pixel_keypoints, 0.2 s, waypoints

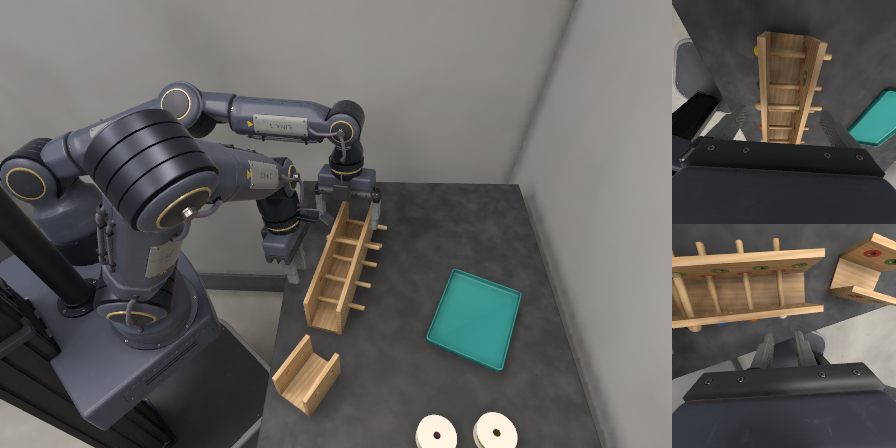R -79 94 834, 13 77 63, -29 63 -72, 29. L 27 -11 904, 5 79 61, 95 15 -26, 108. Camera 794, -4 -66 -75

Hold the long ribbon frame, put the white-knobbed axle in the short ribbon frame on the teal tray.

R454517520469569518461595519 L510432514539508514486496512
